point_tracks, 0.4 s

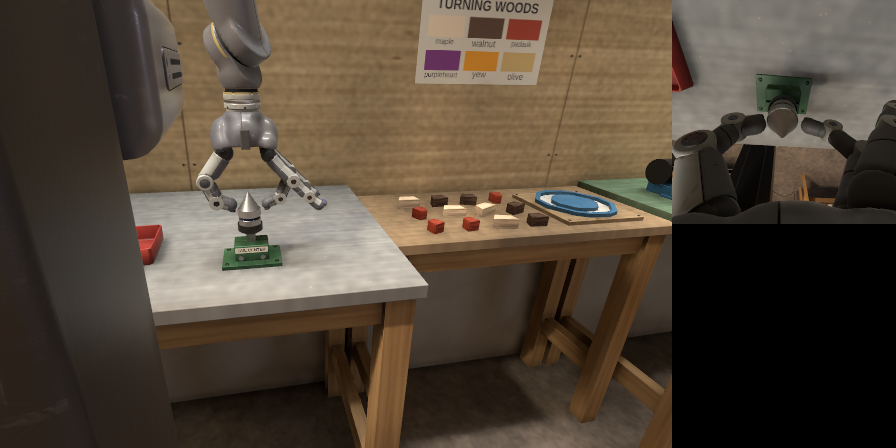R -159 -30 704, -2 92 38, 97 -7 22, 43, tips 0 -35 158, 30 125 157, 0 32 160, -30 124 158. Camera 1169, 2 -92 -38
0: (244.4, 141.7, 0.658)
1: (231.5, 207.9, 0.697)
2: (266.4, 205.8, 0.710)
3: (0.000, -0.035, 0.158)
4: (0.030, 0.125, 0.157)
5: (0.000, 0.032, 0.160)
6: (-0.030, 0.124, 0.158)

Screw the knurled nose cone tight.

0: (244.3, 141.7, 0.658)
1: (237.1, 211.9, 0.678)
2: (259.7, 202.0, 0.730)
6: (-0.030, 0.123, 0.158)
